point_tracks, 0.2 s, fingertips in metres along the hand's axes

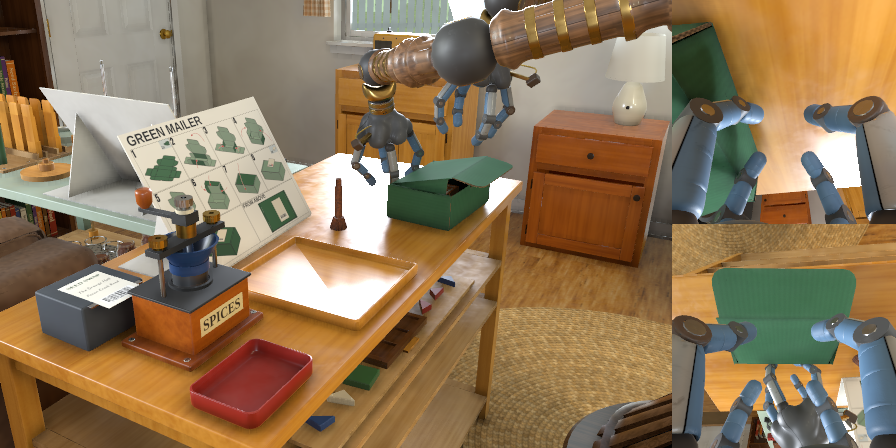R 297 -215 1440, -18 87 47, -97 -6 -25, 90, tips 0 -55 179, 55 0 179, 0 55 179, -55 0 179. L 134 -120 1588, 15 81 57, -98 20 -2, 70, tips 0 45 178, 45 0 178, 0 -45 179, -44 0 178. Base. Camera 537, 0 -93 -37
0: (482.2, 75.0, 1.384)
1: (489.4, 129.4, 1.454)
2: (444.4, 124.7, 1.426)
3 thumb: (0.000, -0.055, 0.179)
4 index: (0.055, 0.000, 0.179)
5 middle: (0.000, 0.055, 0.179)
6 ring: (-0.055, 0.000, 0.179)
10: (384.1, 131.4, 1.519)
11: (371.4, 178.1, 1.587)
12: (407.0, 171.0, 1.589)
13 thumb: (0.000, 0.045, 0.178)
14 index: (0.045, 0.000, 0.178)
15 middle: (0.000, -0.045, 0.179)
16 ring: (-0.044, 0.000, 0.178)
base: (0.000, 0.000, 0.000)

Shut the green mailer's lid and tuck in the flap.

0: (495.9, 82.6, 1.372)
1: (501.4, 137.2, 1.443)
2: (456.4, 131.7, 1.415)
10: (384.0, 131.6, 1.519)
11: (371.2, 178.2, 1.587)
12: (407.0, 171.1, 1.589)
14 index: (0.045, 0.000, 0.179)
